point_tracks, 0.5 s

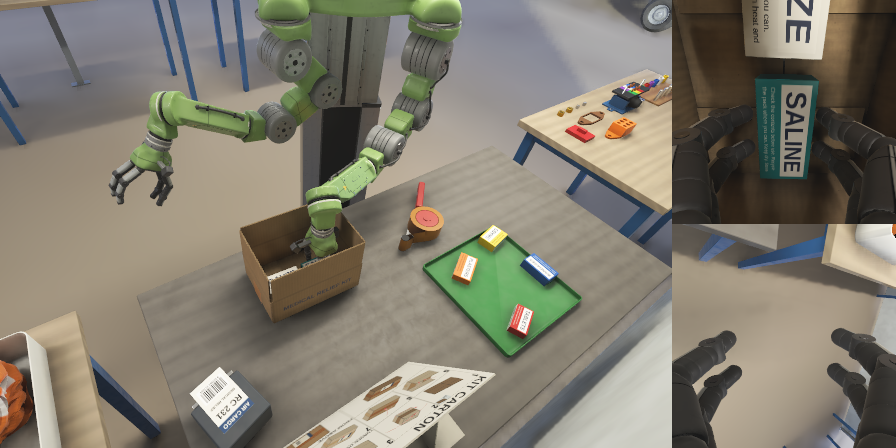R -518 -72 985, -48 82 32, -55 0 -83, 86, tips 19 -51 147, 18 51 147, -18 51 146, -18 -51 147. L -45 117 1083, -6 67 74, -49 -66 56, 56, tips 18 36 146, 18 -36 146, -18 -36 147, -18 36 147. Base. Camera 910, 7 -68 -73
0: (152.1, 155.6, 0.947)
1: (156.5, 196.9, 1.029)
2: (116.5, 194.4, 0.941)
3: (0.019, -0.051, 0.147)
4: (0.018, 0.051, 0.147)
5: (-0.018, 0.051, 0.146)
6: (-0.018, -0.051, 0.147)
10: (320.8, 236.6, 0.995)
11: (313.1, 254.1, 1.105)
12: (325.6, 273.3, 1.062)
13: (0.018, 0.036, 0.146)
14: (0.018, -0.036, 0.146)
15: (-0.018, -0.036, 0.147)
16: (-0.018, 0.036, 0.147)
base: (0.000, 0.000, 0.000)

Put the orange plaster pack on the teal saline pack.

0: (152.1, 155.6, 0.947)
1: (156.4, 196.9, 1.028)
2: (116.6, 194.4, 0.941)
6: (-0.018, -0.051, 0.146)
10: (322.9, 200.1, 0.895)
11: (314.1, 223.1, 1.005)
12: (328.2, 243.3, 0.961)
13: (0.018, 0.038, 0.146)
14: (0.018, -0.038, 0.147)
15: (-0.018, -0.038, 0.147)
16: (-0.018, 0.038, 0.147)
